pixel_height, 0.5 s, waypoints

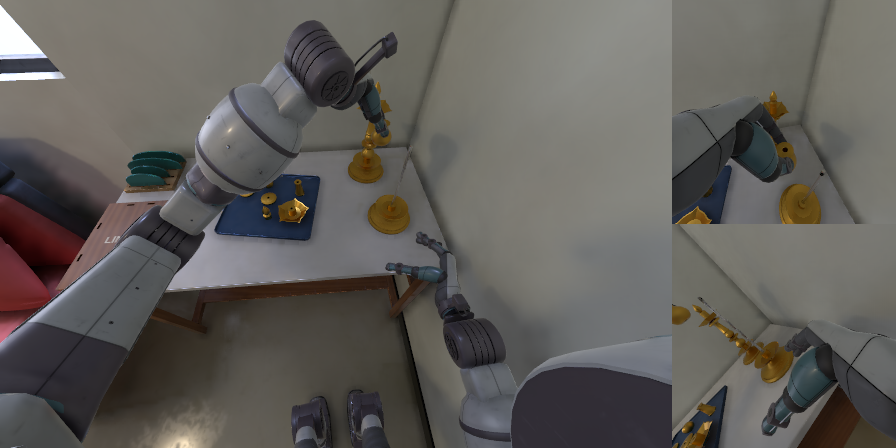R 201 560 291, -66 35 66, 73 8 68, 119, tips 21 -14 152, 30 130 154, 6 130 155. L 112 314 511, 57 82 3, 6 0 -100, 8, tips 21 -38 153, 23 -78 155, 9 -56 79. Camera 650, 0 82 57, 100 0 0

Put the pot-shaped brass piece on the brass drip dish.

R407251089500500500500t500500500i500500500m500500500 L416120365499512499492t503487497i502514496m500500500
